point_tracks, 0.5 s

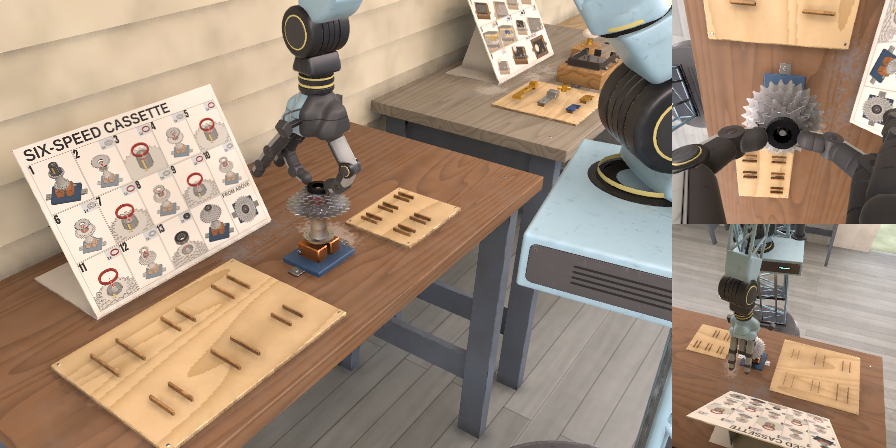R -33 -70 1224, 0 87 49, -80 -30 52, 32, tips 0 -30 158, 30 117 164, 0 25 160, -30 116 164. Camera 693, 0 -87 -50
0: (315.7, 120.7, 1.165)
1: (328.0, 188.0, 1.210)
2: (305.2, 180.2, 1.238)
3: (0.000, -0.030, 0.158)
4: (0.030, 0.117, 0.164)
5: (0.000, 0.025, 0.160)
6: (-0.030, 0.116, 0.164)

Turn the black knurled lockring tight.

0: (315.2, 121.5, 1.165)
1: (314.4, 189.5, 1.208)
2: (316.9, 180.2, 1.240)
3: (0.000, -0.019, 0.153)
4: (0.030, 0.115, 0.165)
5: (0.000, 0.009, 0.153)
6: (-0.030, 0.113, 0.166)
